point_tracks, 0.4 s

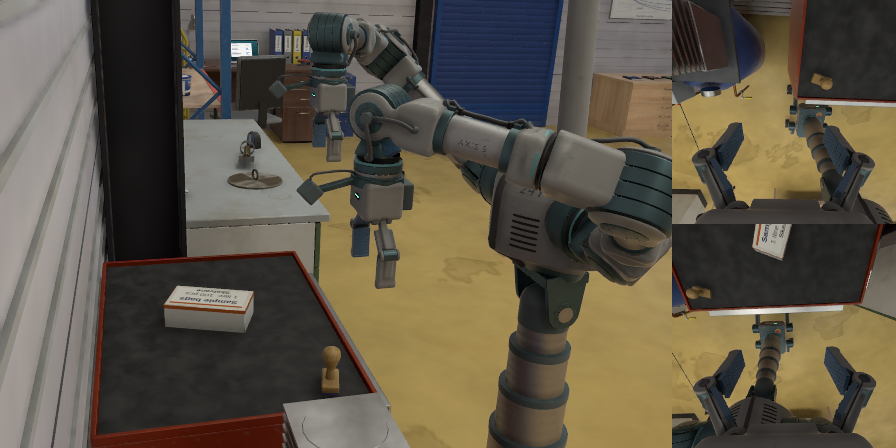R -19 -129 1320, -4 94 34, -27 -34 90, 96. L 49 64 976, -4 94 34, -27 -34 90, 96. Base. Camera 1541, 4 -94 -34
0: (327.2, 88.1, 1.279)
1: (333.2, 161.4, 1.267)
2: (317.4, 145.7, 1.372)
10: (375.7, 186.3, 0.935)
11: (358.0, 254.0, 1.028)
12: (384.7, 288.0, 0.924)
base: (0.000, 0.000, 0.000)

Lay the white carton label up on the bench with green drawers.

0: (330.1, 87.0, 1.282)
1: (335.8, 160.1, 1.270)
2: (319.8, 144.6, 1.375)
10: (379.8, 184.0, 0.937)
11: (361.4, 251.9, 1.031)
12: (388.4, 285.4, 0.926)
base: (-0.002, -0.001, -0.001)
